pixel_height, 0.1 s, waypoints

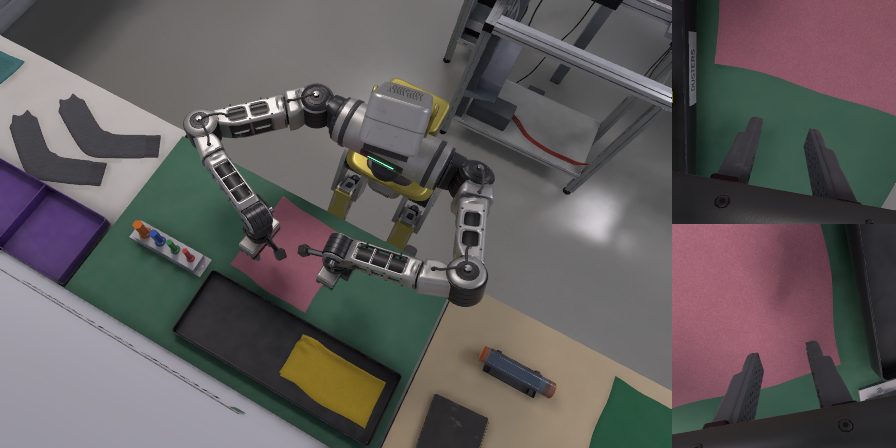R -151 1297 431, -4 100 -5, -57 -6 -82, 40. L 44 1280 349, -2 100 -5, 51 6 86, 40. Base. Camera 1382, 4 93 37, 100 -4 0

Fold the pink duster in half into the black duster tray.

R262230067502502498500 L326267071502500500500 B500500500
